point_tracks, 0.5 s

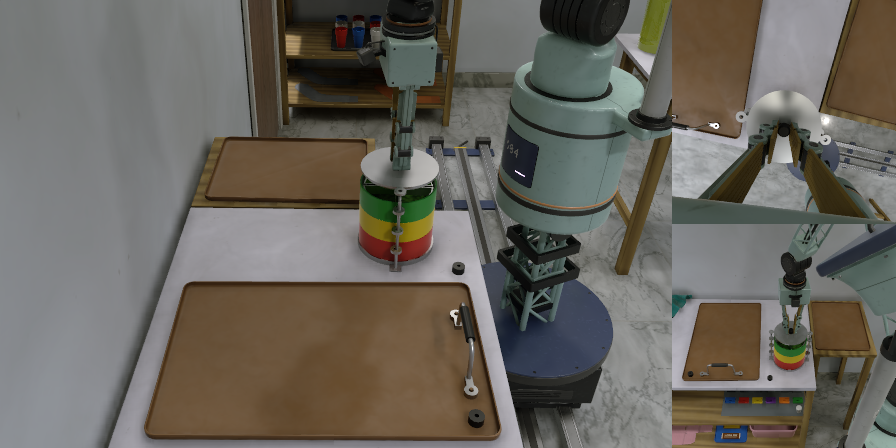R 123 -133 1294, 0 81 58, -7 -58 81, 22. Base. Camera 867, 0 -81 -59
0: (403.2, 94.8, 1.224)
1: (401.2, 158.7, 1.277)
2: (398.0, 147.6, 1.311)
base: (0.000, 0.000, 0.000)

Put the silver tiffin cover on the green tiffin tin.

0: (402.4, 100.5, 1.231)
1: (400.0, 162.3, 1.289)
2: (397.6, 154.0, 1.314)
